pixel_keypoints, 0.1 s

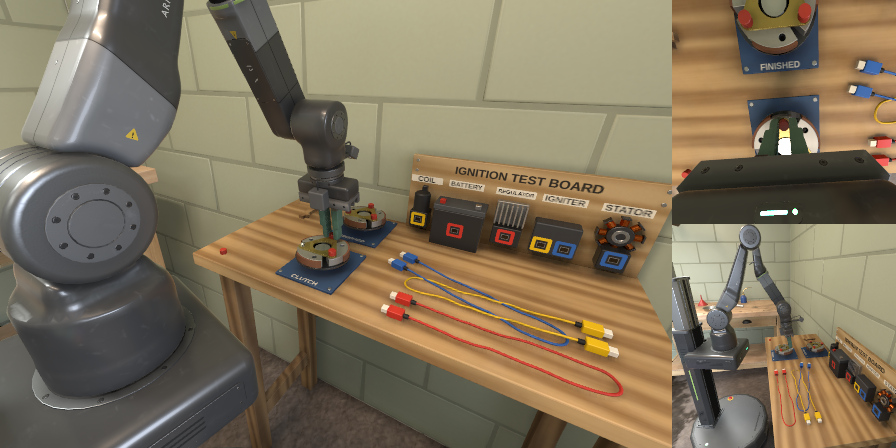R -8 16 644, 7 83 55, 87 22 -45, 14. Camera 354, 1 -90 -43

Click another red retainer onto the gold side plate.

R490440507491515501499519511
